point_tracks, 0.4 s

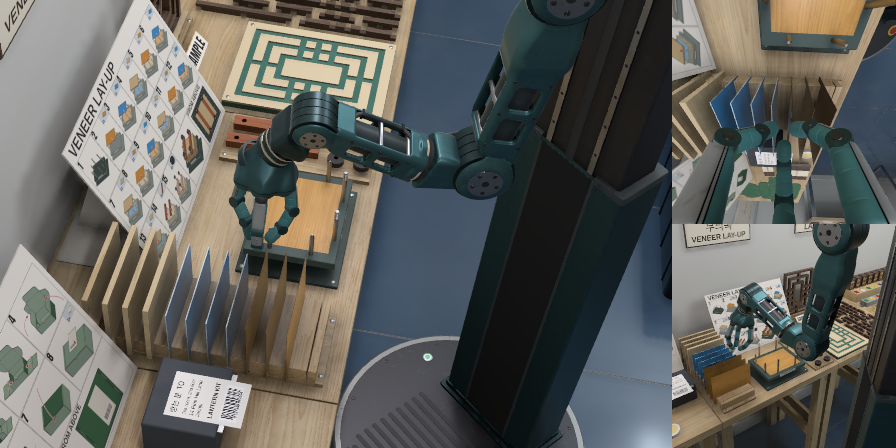R -116 18 1716, -13 83 55, 81 40 -43, 16, tips 0 -17 153, 14 8 152, -14 8 152. Base. Camera 1487, 7 -66 -75
0: (266.2, 168.0, 1.651)
1: (249.8, 230.1, 1.724)
2: (268.3, 239.8, 1.709)
3: (0.000, -0.017, 0.153)
4: (0.014, 0.008, 0.152)
5: (-0.014, 0.008, 0.152)
base: (0.000, 0.000, 0.000)

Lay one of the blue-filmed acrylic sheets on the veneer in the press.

0: (238.6, 214.4, 1.600)
1: (227.1, 265.8, 1.691)
2: (250.6, 270.6, 1.687)
